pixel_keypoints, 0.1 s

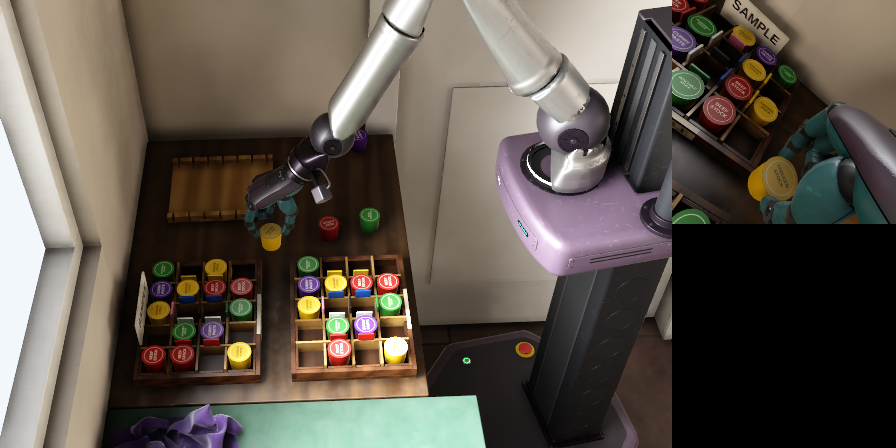R -119 12 1629, -1 69 72, -99 7 -8, 22, tips 15 21 124, 15 72 125, 6 45 66, -10 41 59, -22 41 53. Base. Camera 1287, 0 -69 -72

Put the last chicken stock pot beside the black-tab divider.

R461442497470511497456517496t500505499i501495499m500500500r500500501l500500501 B500500500
